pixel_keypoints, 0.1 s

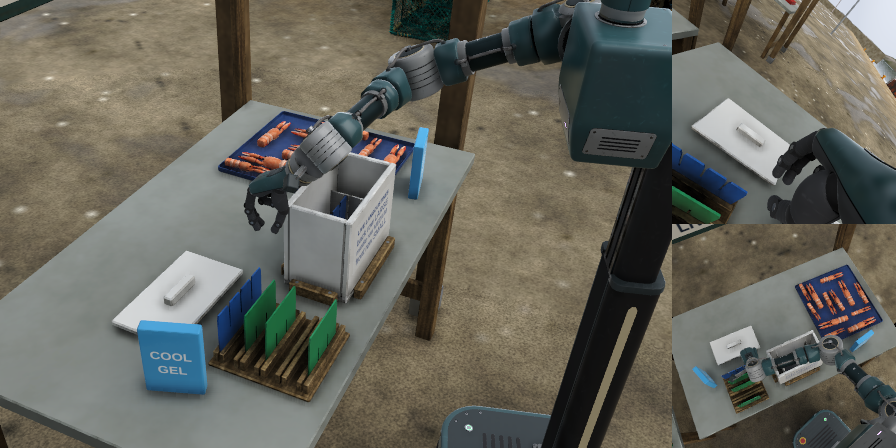R -135 1 1419, -8 82 57, -92 -28 28, 18, tips 15 30 124, 24 63 125, 6 64 125, -10 40 66, -21 39 60. Base. Camera 1063, 4 -81 -58

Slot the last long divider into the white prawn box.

R416461496427543495407533497t500500500i500500500m500500500r500500500l500500500 B500500500
